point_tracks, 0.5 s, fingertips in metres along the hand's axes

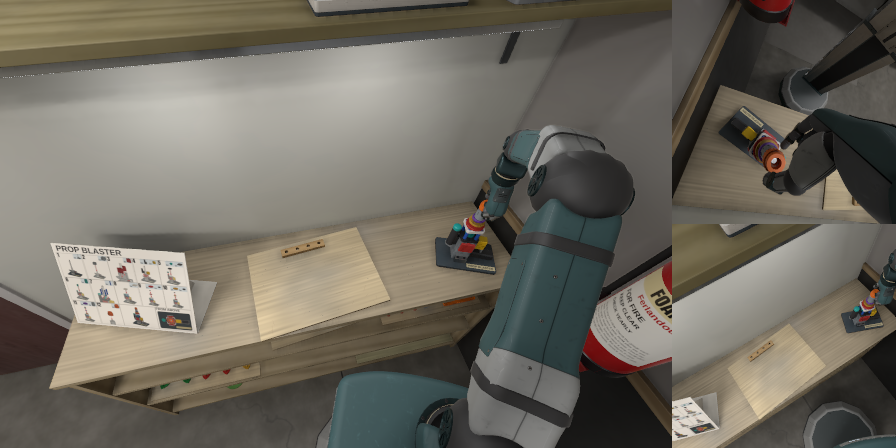R 449 -54 868, 13 4 99, -17 98 -2, 27, tips 15 18 124, 15 76 126, 6 43 72. Base. Head 11 51. Camera 927, 0 -63 -78
0: (503.9, 200.0, 0.749)
1: (487.4, 197.1, 0.868)
2: (484.8, 212.6, 0.867)
3 thumb: (0.015, 0.018, 0.124)
4 index: (0.015, 0.076, 0.126)
5 middle: (0.006, 0.043, 0.072)
base: (0.000, 0.000, 0.000)
head: (0.189, 0.895)

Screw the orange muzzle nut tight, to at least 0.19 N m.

0: (518.8, 199.7, 0.748)
1: (486.1, 197.1, 0.867)
2: (489.3, 212.3, 0.867)
3 thumb: (0.016, 0.019, 0.124)
4 index: (0.015, 0.075, 0.126)
5 middle: (0.006, 0.043, 0.073)
